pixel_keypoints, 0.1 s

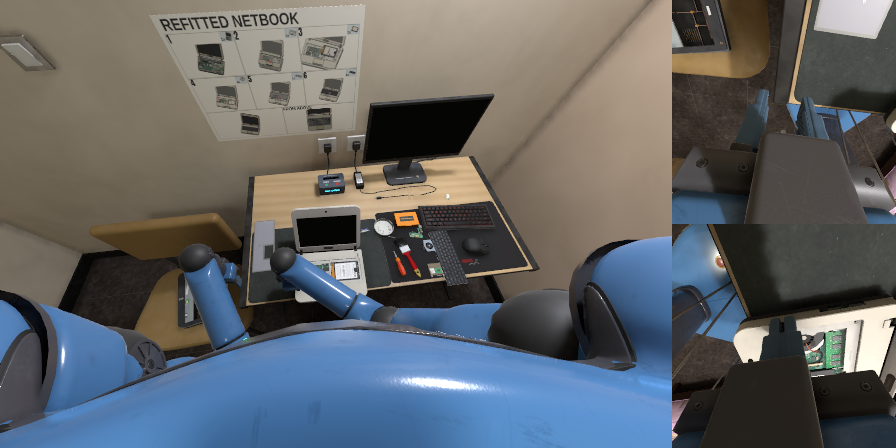R -144 214 821, 0 50 87, -8 -86 50, 3. L -348 197 761, -1 50 87, 100 -6 4, 34. Base. Head -5 60. Camera 1614, 0 -50 -87

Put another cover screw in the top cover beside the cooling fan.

R454571503459593499460580506 L380569500 B500500500
